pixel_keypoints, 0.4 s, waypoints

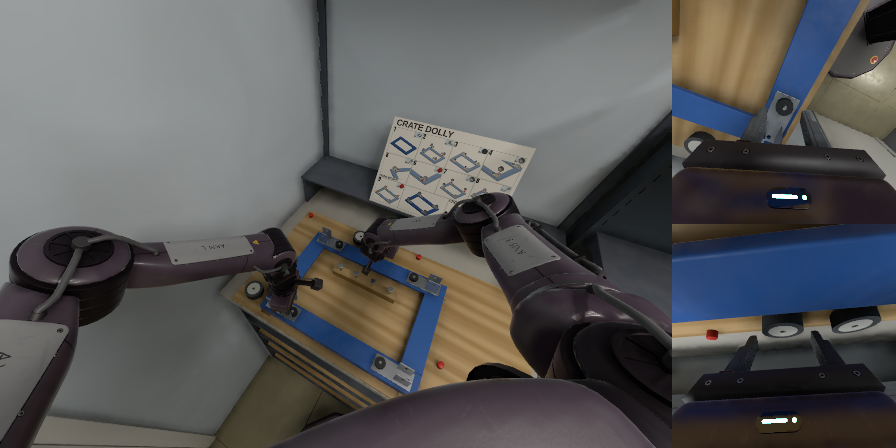R 184 76 931, 34 2 94, -87 -36 33, 76. L -133 240 729, 0 67 74, -18 73 -66, 48. Base. Camera 791, 0 -67 -74

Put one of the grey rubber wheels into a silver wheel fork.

R541538520559541518536527518 L448591500 B500500500
